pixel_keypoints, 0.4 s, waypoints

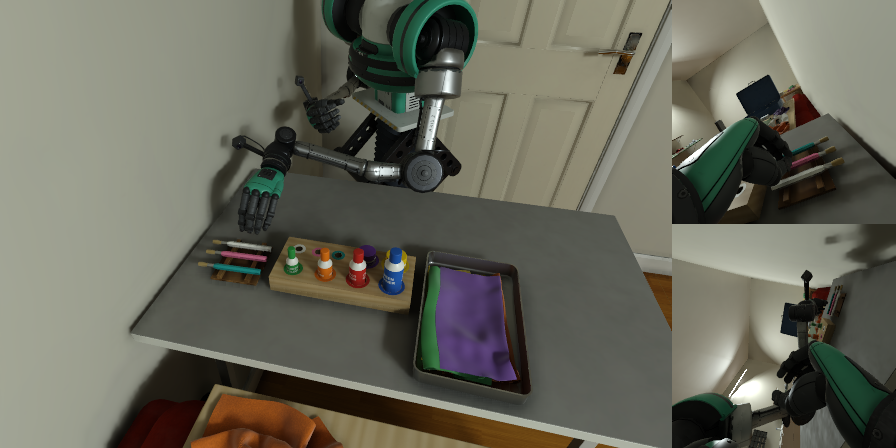R 1 -316 1112, 70 -5 -72, -54 61 -57, 18, tips 15 30 125, 21 63 125, 4 63 125, -13 63 121, -28 66 110. L -193 4 902, -26 96 12, 6 -11 99, 0, tips 15 -45 122, 20 -55 124, 4 -55 124, -12 -56 121, -27 -59 110. Base. Camera 630, 1 -79 -61

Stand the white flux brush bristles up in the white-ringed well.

R470337500503317500496327500t500500500i500500500m500500500r500499500l500499500 L424421499412500505408503496t500511502i501495501m500495501r500496500l500497500 B500500500
